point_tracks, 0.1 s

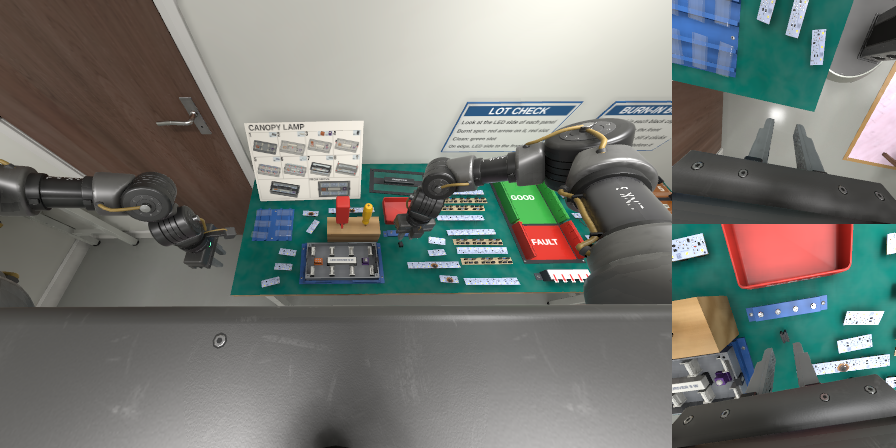R 242 42 780, 0 48 88, 100 -7 4, 26. L -350 103 674, 0 47 88, 1 88 -47, 28. Base. Camera 782, 0 -48 -88
0: (415.5, 217.9, 0.674)
1: (398.1, 235.6, 0.779)
2: (411.1, 234.6, 0.781)
10: (197.0, 241.1, 0.568)
11: (216.7, 264.9, 0.662)
12: (220.5, 249.7, 0.685)
base: (0.000, 0.000, 0.000)

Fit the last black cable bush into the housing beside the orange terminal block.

0: (413.1, 222.3, 0.699)
1: (396.7, 239.3, 0.802)
2: (409.1, 237.5, 0.806)
10: (197.0, 241.1, 0.568)
11: (216.7, 265.0, 0.662)
12: (220.5, 249.7, 0.685)
